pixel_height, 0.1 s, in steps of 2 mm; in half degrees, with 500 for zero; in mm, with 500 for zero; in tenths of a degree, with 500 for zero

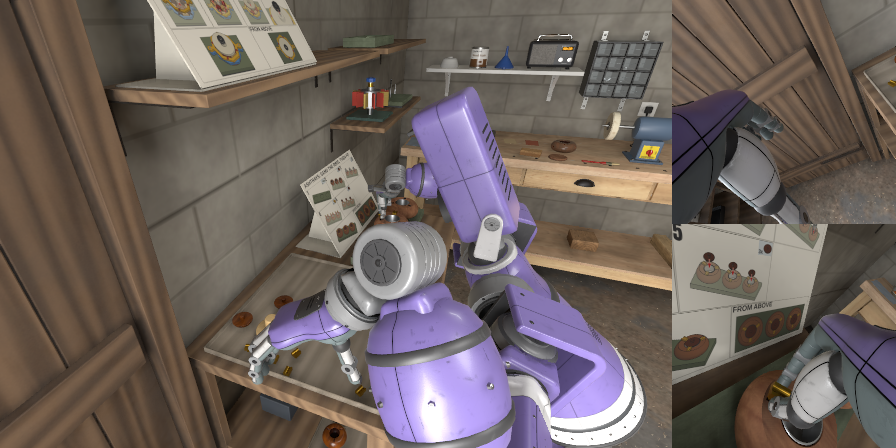R 160 643 1224, -1 100 3, -9 -3 100, 3, tips 15 34 123, 16 59 125, 7 46 62, -10 43 56. L -42 390 320, 0 100 0, 98 0 -22, 96, tips 15 12 123, 21 -106 124, 4 -106 125, -13 -107 122. Base. Camera 1592, -1 49 87, 100 2 0

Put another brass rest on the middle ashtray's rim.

R381214472500500500497t501509498i502491496m500500500r500500500 B500500500
